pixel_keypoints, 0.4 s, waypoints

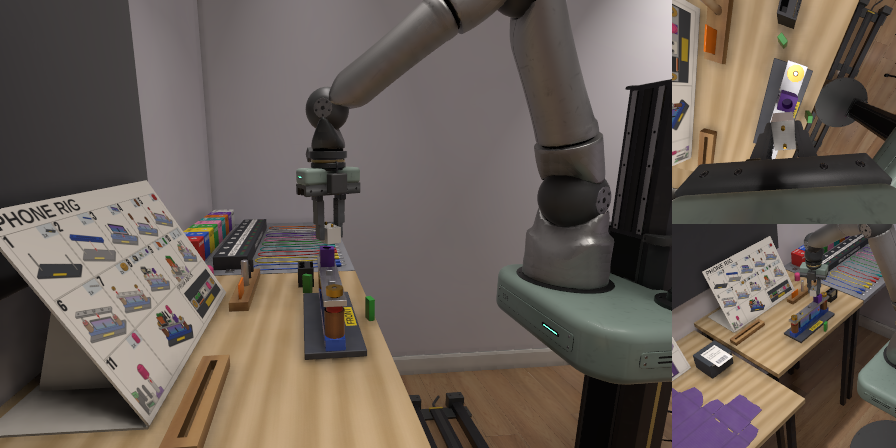R -13 15 706, 1 98 20, 89 -10 45, 27. Base. Camera 1129, -1 -98 -20

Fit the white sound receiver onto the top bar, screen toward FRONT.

R491444466486542480497540453 B500500500
